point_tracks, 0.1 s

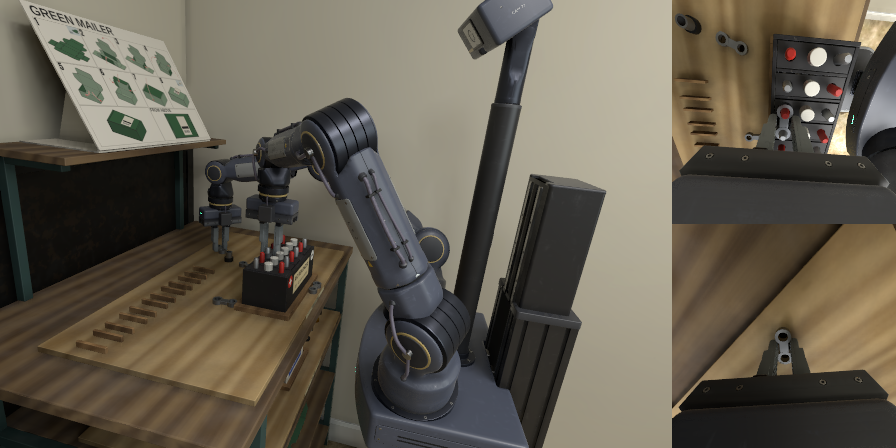R -344 66 1145, -10 96 28, 78 -10 61, 17. L -154 58 908, -10 95 29, 97 15 -19, 20. Base. Camera 449, 10 -95 -29
0: (219.6, 206.2, 1.112)
1: (212.9, 246.2, 1.134)
2: (224.9, 244.6, 1.156)
10: (272.0, 198.2, 0.874)
11: (277.6, 249.2, 0.904)
12: (261.5, 246.3, 0.912)
base: (0.000, 0.000, 0.000)

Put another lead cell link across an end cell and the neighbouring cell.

0: (219.7, 206.2, 1.111)
1: (214.4, 246.0, 1.136)
2: (223.5, 244.8, 1.153)
10: (272.1, 198.4, 0.874)
11: (279.6, 249.7, 0.904)
12: (259.5, 246.2, 0.913)
